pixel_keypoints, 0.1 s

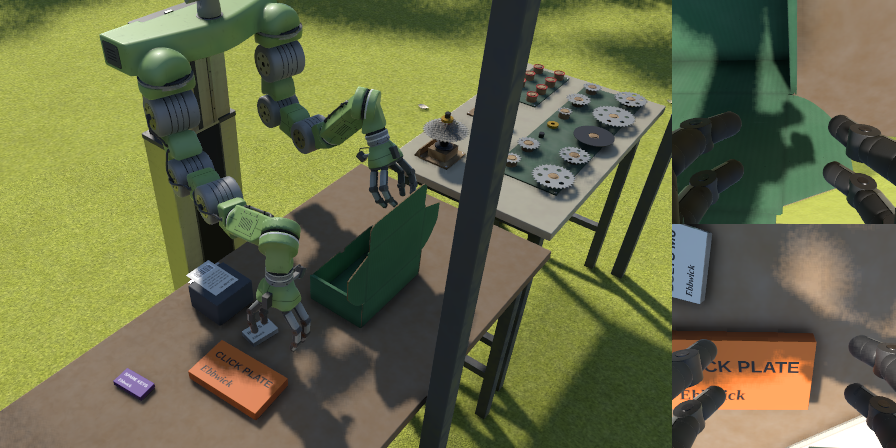R -129 242 1437, -6 85 53, 86 32 -41, 87, tips 18 -52 146, 18 51 147, -18 51 146, -18 -51 147. L 161 -71 1671, 34 91 25, 68 -42 60, 57, tips 18 37 146, 18 -36 147, -18 -36 147, -18 37 147. Base. Camera 2002, 1 -78 -63

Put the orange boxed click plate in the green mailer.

R436604493420645504453686490t500499500i500502499m500502500r500498499 L546394500t500499500i500500500m500500500r500500500 B500500500
